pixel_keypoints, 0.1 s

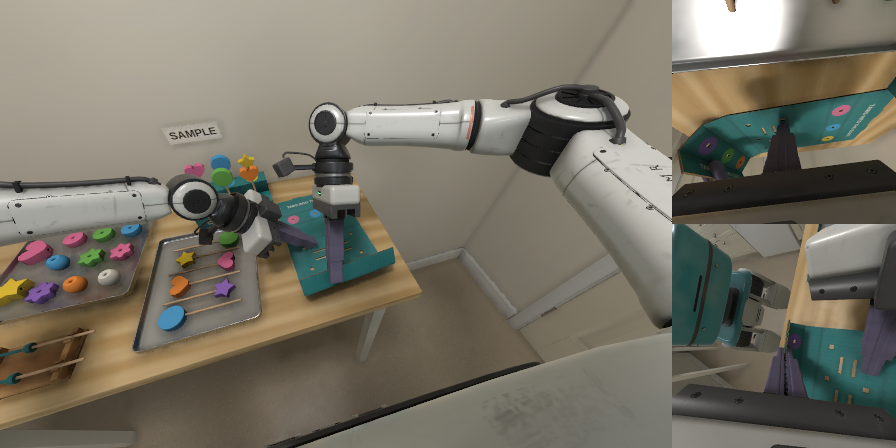R -2 94 431, 2 98 21, -31 -19 93, 2. L -60 43 536, 61 32 72, -36 -70 62, 0. Base. Camera 445, 0 -67 -74

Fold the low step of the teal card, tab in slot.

R496467494498565506495560494 L432506515472526513474536512 B500500500
